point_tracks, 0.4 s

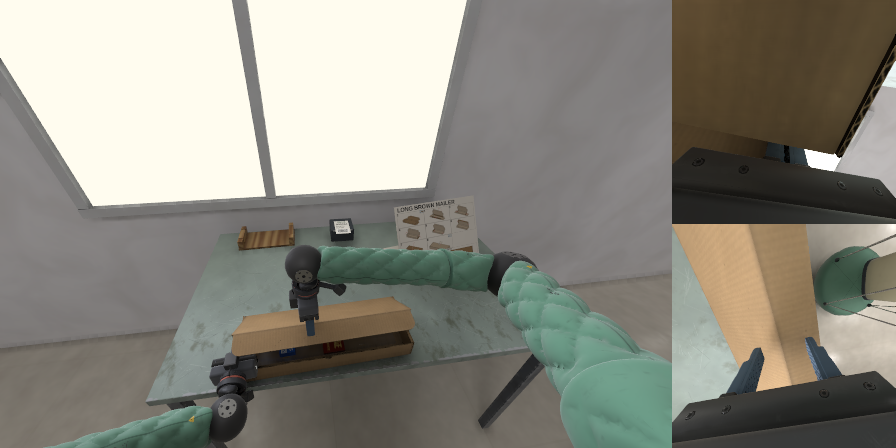R -73 268 675, 1 84 54, 16 53 -83, 58. L -288 339 735, -19 -50 85, -98 14 -14, 3. Base. Camera 1650, 0 -83 -55
0: (305.8, 289.4, 0.611)
1: (307.8, 308.0, 0.708)
2: (309.9, 332.4, 0.643)
10: (232.6, 376.6, 0.633)
11: (235.4, 336.2, 0.733)
12: (243.3, 334.7, 0.736)
base: (0.000, 0.000, 0.000)

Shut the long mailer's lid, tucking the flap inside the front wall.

0: (306.4, 295.4, 0.619)
1: (308.1, 312.4, 0.717)
2: (310.2, 337.2, 0.653)
10: (232.6, 376.6, 0.634)
11: (234.8, 336.6, 0.734)
12: (243.5, 334.9, 0.737)
